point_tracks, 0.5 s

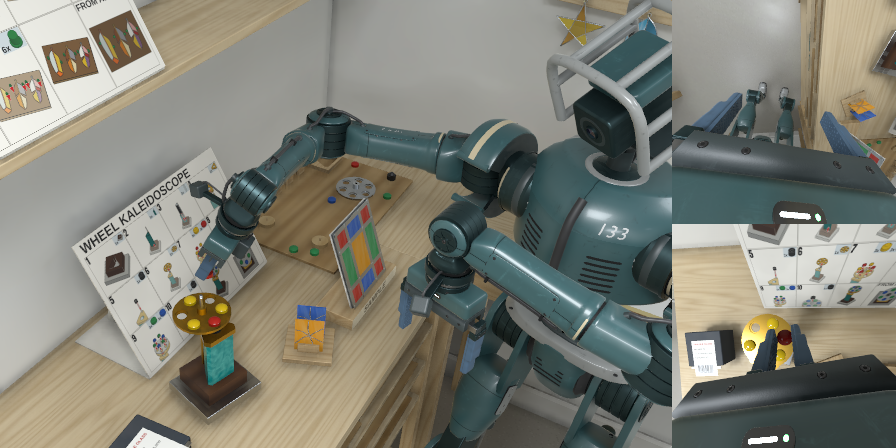R -233 78 1371, -48 62 62, 28 -56 78, 21. L 148 174 1136, -6 80 59, -69 -46 55, 110. Base. Camera 1145, 6 -80 -60
0: (231.5, 225.0, 1.296)
1: (200.5, 273.5, 1.355)
2: (209.7, 259.8, 1.387)
10: (446.7, 278.9, 1.065)
11: (402.4, 316.7, 1.172)
12: (469.2, 364.8, 1.100)
base: (0.000, 0.000, 0.000)

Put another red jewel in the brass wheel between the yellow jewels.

0: (230.3, 229.8, 1.298)
1: (200.0, 277.4, 1.357)
2: (207.7, 265.7, 1.385)
10: (446.7, 278.3, 1.065)
11: (402.4, 316.2, 1.173)
12: (469.2, 364.2, 1.101)
